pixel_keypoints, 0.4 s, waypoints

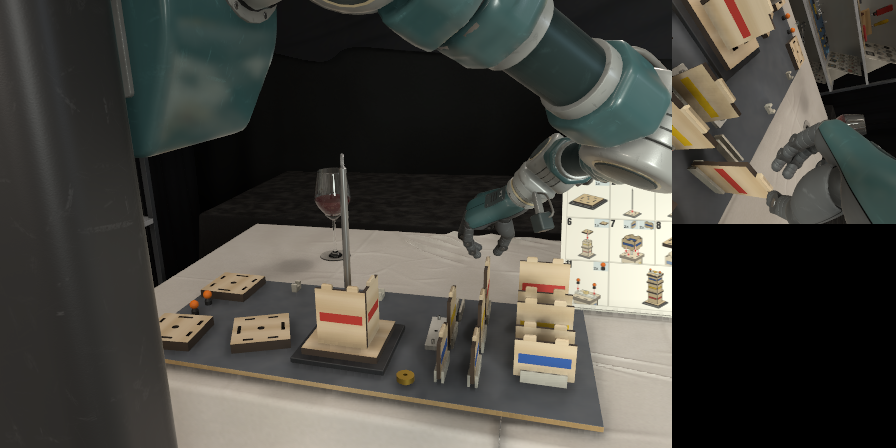R 276 46 1000, 20 68 70, -94 -5 32, 19, tips 15 30 124, 24 64 126, 7 64 125, -10 40 66, -21 39 59. Base. Camera 498, -5 -96 -29

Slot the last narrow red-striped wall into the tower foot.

R649470502658541502640539500t500501500i500498500m500499500r500500500l500501499 B500500500
